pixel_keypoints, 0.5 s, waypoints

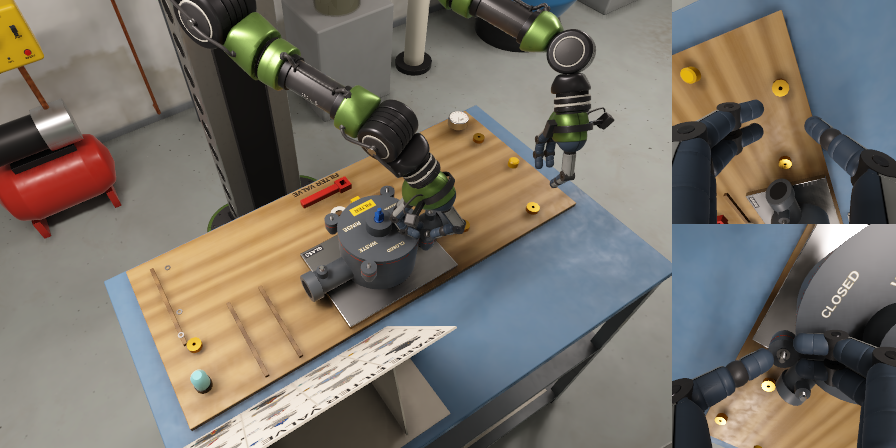R 166 20 938, 9 67 74, -91 -24 33, 16, tips 0 -17 129, 12 16 131, -12 16 130. L 428 -106 1012, 5 61 79, 12 78 -61, 36, tips 0 27 146, 12 -26 146, -12 -25 146. Base. Camera 903, -5 -61 -79

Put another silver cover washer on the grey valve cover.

R592431477600507478578498480t500500500i500500500m500500500 L730351500717437498705403502t500500500i500500500m500500500 B500500500
